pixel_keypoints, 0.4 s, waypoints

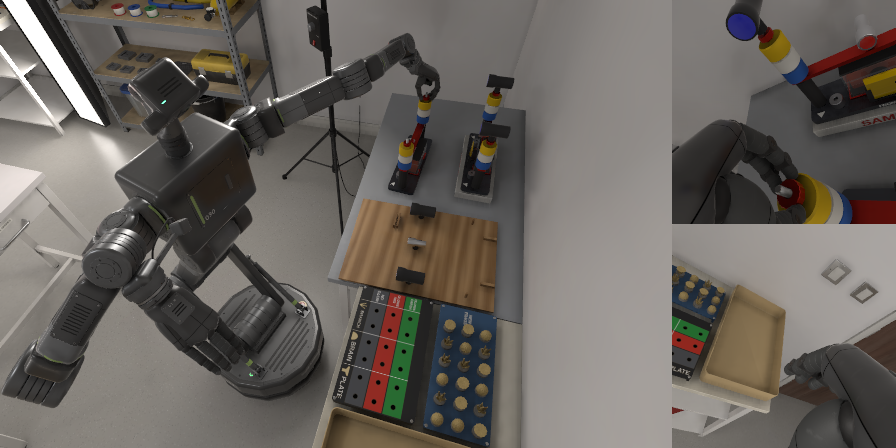R -220 201 714, 5 62 79, 84 40 -36, 96, tips 15 -12 123, 21 106 124, 4 106 125, -13 107 122, -28 104 102. L 335 -476 1486, 5 61 79, -99 13 -4, 19, tips 16 -31 124, 24 -68 126, 6 -62 124, -10 -42 56, -22 -42 51. Base. Camera 1126, -5 -61 -79

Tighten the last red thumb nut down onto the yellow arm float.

R355619500 L593264500582310500594307501t500504500i500497500m500496500r500500500l500500500
